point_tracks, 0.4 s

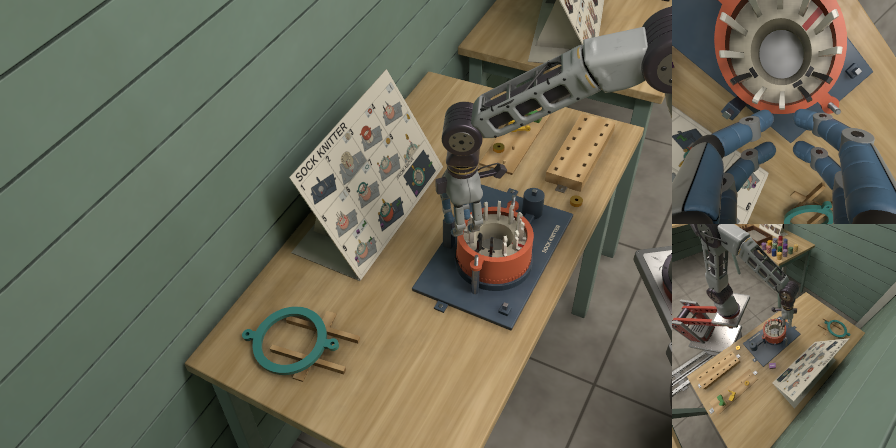R 261 -4 1580, 10 69 72, 23 69 -69, 18, tips 18 -17 147, 18 17 146, -18 17 147, -18 -17 146. Camera 1335, -10 -68 -72
0: (460.9, 179.3, 1.493)
1: (456.6, 214.8, 1.593)
2: (463.0, 227.3, 1.566)
3: (0.018, -0.017, 0.147)
4: (0.018, 0.017, 0.146)
5: (-0.018, 0.017, 0.147)
6: (-0.018, -0.017, 0.146)

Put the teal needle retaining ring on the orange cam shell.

0: (439.5, 192.2, 1.491)
1: (431.9, 222.1, 1.602)
2: (443.4, 245.8, 1.553)
3: (0.018, -0.036, 0.147)
4: (0.018, 0.035, 0.146)
5: (-0.018, 0.035, 0.147)
6: (-0.018, -0.035, 0.146)
